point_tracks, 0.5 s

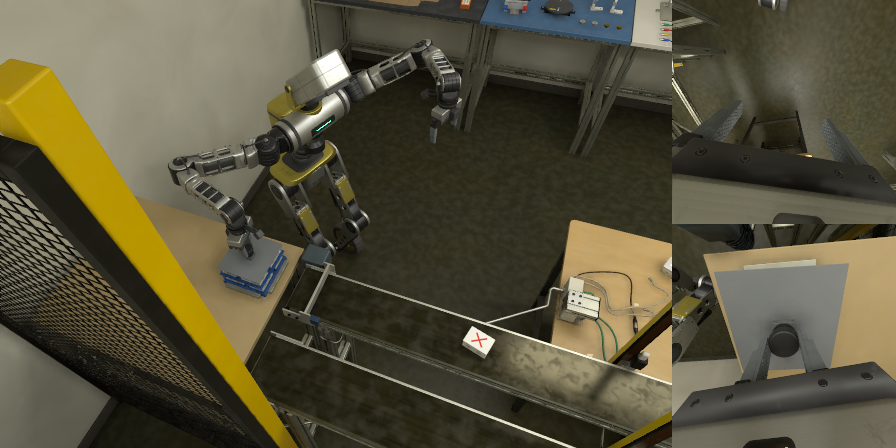R -309 86 1645, 8 60 80, -24 79 -57, 38. L 389 -338 1713, 8 60 80, 71 -60 37, 110. Base. Camera 1456, -8 -60 -80
0: (237.6, 227.3, 1.550)
1: (248.9, 240.9, 1.662)
2: (243.1, 254.5, 1.629)
10: (446.1, 103.1, 1.617)
11: (453.6, 120.3, 1.737)
12: (431.2, 139.1, 1.689)
base: (0.000, 0.000, 0.000)

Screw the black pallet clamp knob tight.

0: (237.6, 227.4, 1.549)
1: (253.1, 245.8, 1.648)
2: (238.9, 249.6, 1.643)
10: (446.1, 103.0, 1.617)
11: (453.6, 120.2, 1.737)
12: (431.1, 139.0, 1.688)
